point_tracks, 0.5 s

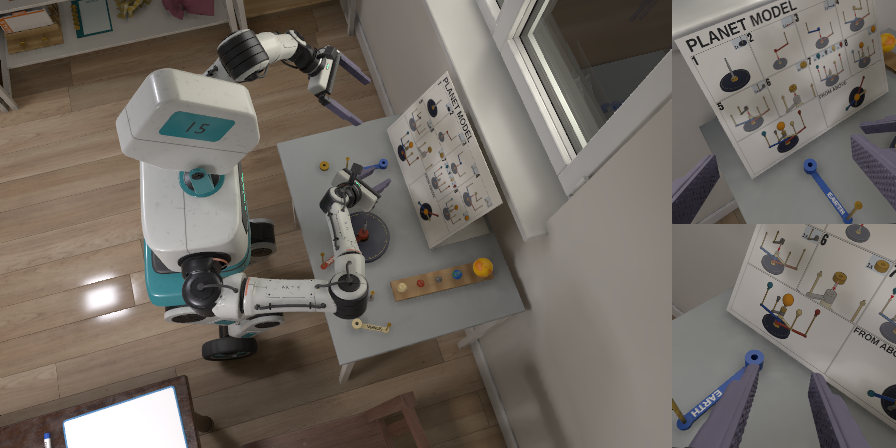R 125 -137 1700, 50 -31 81, 75 62 -23, 48. L 68 -340 1607, 70 40 59, -20 90 -38, 128. Base. Camera 1646, 3 -35 -93
0: (358.5, 187.0, 1.603)
1: (368.8, 169.1, 1.708)
2: (386.8, 183.2, 1.692)
10: (329.0, 75.6, 1.536)
11: (354.7, 122.1, 1.579)
12: (364.4, 78.1, 1.636)
base: (0.000, 0.000, 0.000)

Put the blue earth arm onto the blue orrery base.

0: (373.2, 172.1, 1.677)
1: (372.8, 154.2, 1.784)
2: (393.3, 162.9, 1.775)
10: (329.0, 75.5, 1.537)
11: (354.7, 122.0, 1.579)
12: (364.4, 78.0, 1.636)
